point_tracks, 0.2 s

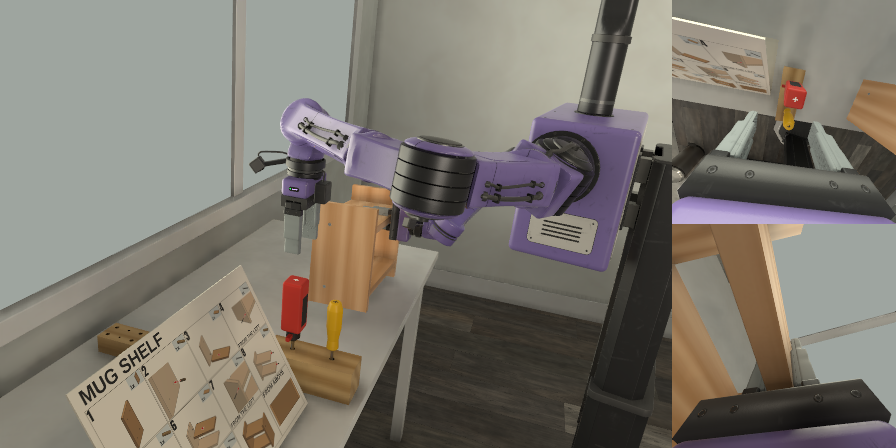R 76 -23 1438, -95 -16 28, 9 -97 -23, 22. L -63 28 1017, -7 94 34, 33 -30 90, 72. Base. Camera 1458, 7 -94 -34
0: (409.7, 221.5, 1.403)
1: (363.4, 222.2, 1.442)
2: (365.1, 206.4, 1.433)
10: (304.2, 174.9, 0.977)
11: (310.0, 230.2, 1.059)
12: (290.7, 246.4, 0.976)
base: (0.000, 0.000, 0.000)

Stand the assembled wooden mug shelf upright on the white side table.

0: (410.2, 233.5, 1.406)
1: (364.3, 228.9, 1.441)
2: (365.1, 221.6, 1.434)
10: (305.3, 174.8, 0.976)
11: (310.9, 230.1, 1.058)
12: (291.7, 246.4, 0.975)
